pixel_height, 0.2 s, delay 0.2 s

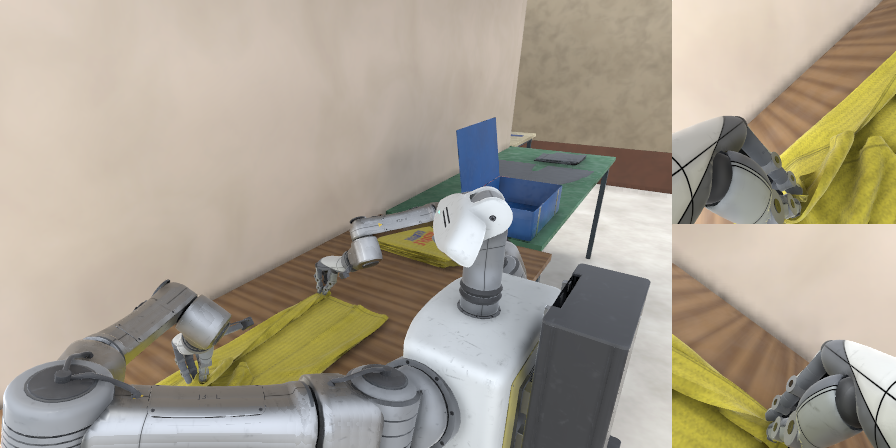R -58 698 1217, -21 96 18, -74 -27 61, 0, tips 17 43 135, 26 55 136, 9 56 136, -11 51 131. L -316 653 779, -4 100 3, 65 5 -76, 0, tips 17 -43 134, 26 -56 136, 6 -54 136, -11 -51 132. Base. Camera 741, -1 36 93, 100 2 0

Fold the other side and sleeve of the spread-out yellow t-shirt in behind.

R323288042500500501501t505538481i493478489m496488494r500501500 L201375083t504466483i494523489m500511494 B500500500
